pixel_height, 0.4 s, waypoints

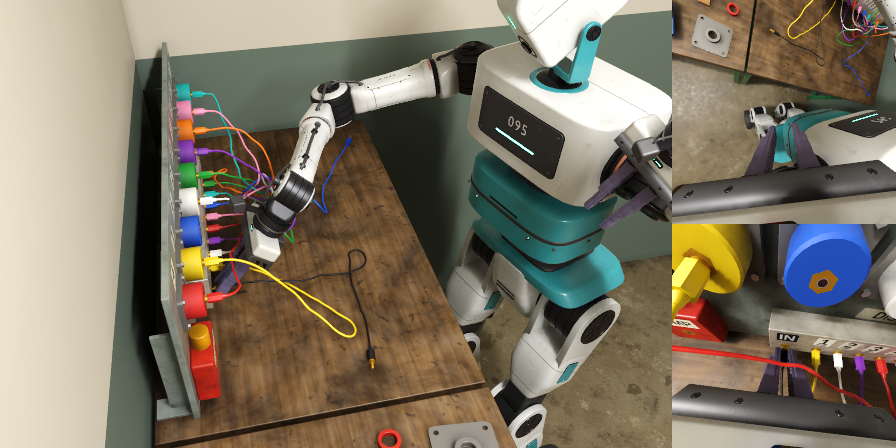R -227 883 841, -58 80 -12, -20 0 98, 12. L 422 614 743, -23 91 34, -48 -41 78, 28. Base. Camera 953, 0 65 76, 100 0 0

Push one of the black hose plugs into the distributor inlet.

R210284073499500501488 L601210339500500500501 B500500500
